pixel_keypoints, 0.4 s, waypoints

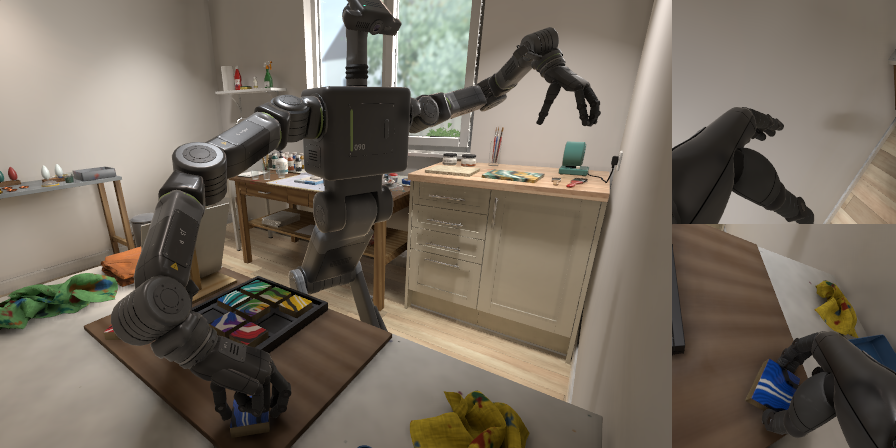R -131 284 535, 2 95 31, 99 -7 15, 56, tips 15 11 124, 24 80 126, 6 82 126, -10 40 66, -21 39 60. L 589 -269 903, 2 95 31, -49 -26 83, 96, tips 15 12 123, 21 -106 124, 4 -106 125, -13 -107 122, -28 -104 102. Base. Camera 470, -2 -95 -31

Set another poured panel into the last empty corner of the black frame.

R407675500396777503432768497t502533493i498483497m499484496r500500497l500500497 L732270500702344500748345500 B500500500
